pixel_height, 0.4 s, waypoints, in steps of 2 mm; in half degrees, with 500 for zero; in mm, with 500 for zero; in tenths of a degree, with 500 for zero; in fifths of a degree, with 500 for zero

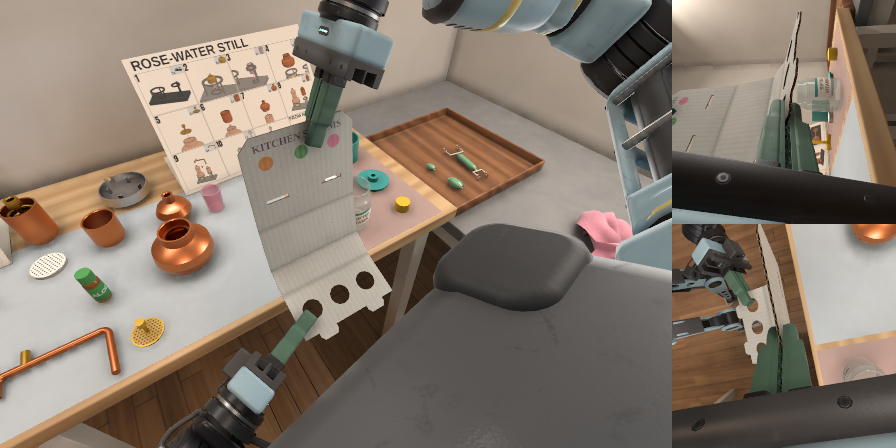R -27 212 352, -32 90 -30, -54 9 84, 1. L -42 427 220, 57 -12 81, -17 95 26, 2. Base. Head -43 46. Camera 1321, 0 72 69, 100 0 0

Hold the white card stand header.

R311134553507499504499 L300307459470500481499 B500500500
